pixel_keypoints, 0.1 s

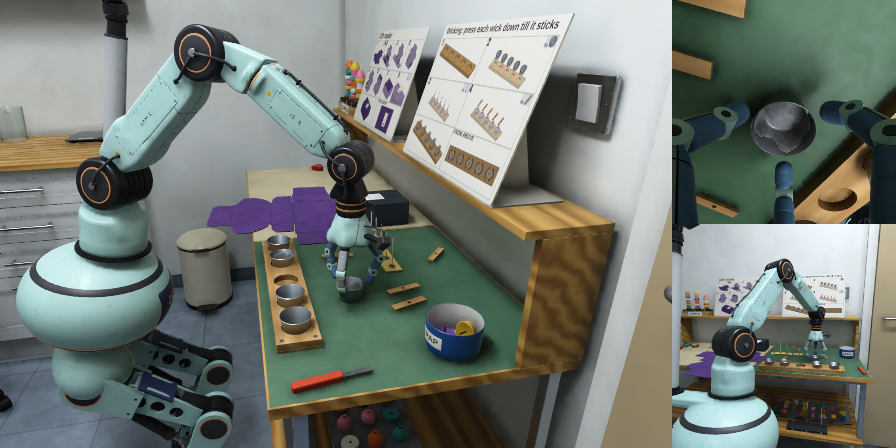R 29 116 931, 0 92 38, -98 8 -19, 68, tips 0 -41 147, 37 21 147, -37 21 146. Base. Camera 503, -1 -93 -38

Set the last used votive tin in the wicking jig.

R514511505528586502497591507t500512500i489494500m510494500 B500500500
